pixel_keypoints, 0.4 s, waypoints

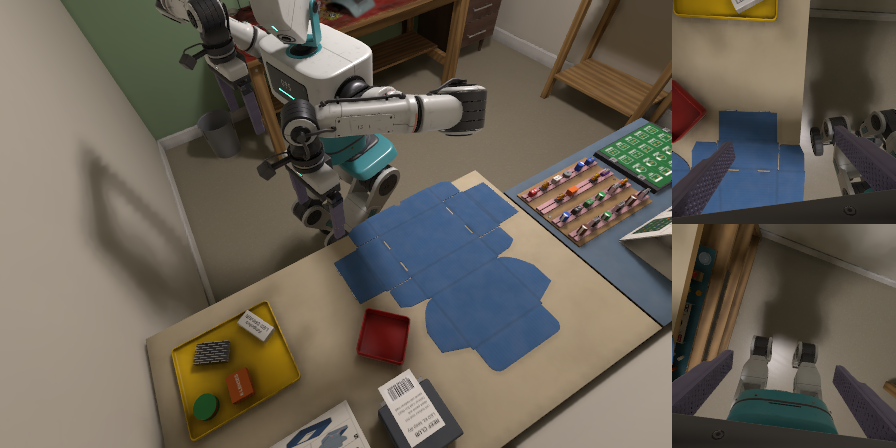R -243 -289 913, 10 59 80, -63 -58 51, 128. L -36 -22 788, 10 59 80, -63 -58 51, 128. Base. Camera 824, -10 -59 -80

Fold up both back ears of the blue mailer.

R394278500 L476431500 B500500603
